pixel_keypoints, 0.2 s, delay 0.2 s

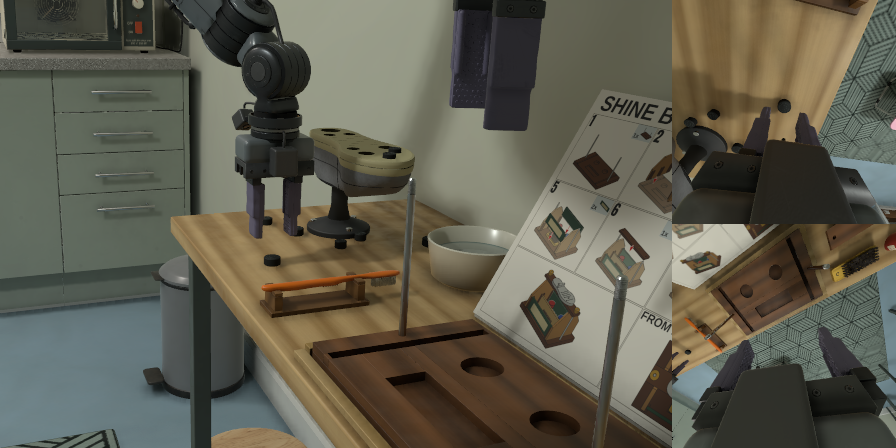R 109 -89 588, -4 96 28, 8 28 -96, 94. L -85 3 1087, -4 96 28, -92 8 -39, 38. Base. Camera 367, 4 -96 -28

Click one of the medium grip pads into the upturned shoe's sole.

R664100501 L439375500416508500457503500 B500500500
